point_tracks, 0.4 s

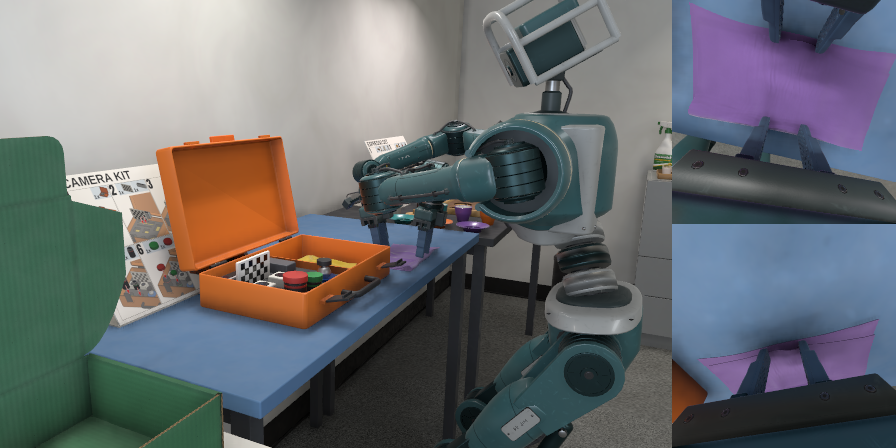R 125 63 1584, 21 97 12, 41 -19 89, 41. L 229 70 1544, -12 96 25, 42 -18 89, 40. Base. Camera 417, 1 -98 -21
0: (372.5, 203.1, 1.570)
1: (377.6, 249.1, 1.557)
2: (385.2, 243.9, 1.611)
10: (429.0, 205.5, 1.514)
11: (425.2, 247.1, 1.571)
12: (418.5, 252.2, 1.518)
base: (0.000, 0.000, 0.000)

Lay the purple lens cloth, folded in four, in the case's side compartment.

0: (372.9, 205.3, 1.571)
1: (378.1, 251.2, 1.558)
2: (385.6, 246.0, 1.612)
10: (428.8, 208.1, 1.515)
11: (425.0, 249.6, 1.572)
12: (418.3, 254.8, 1.519)
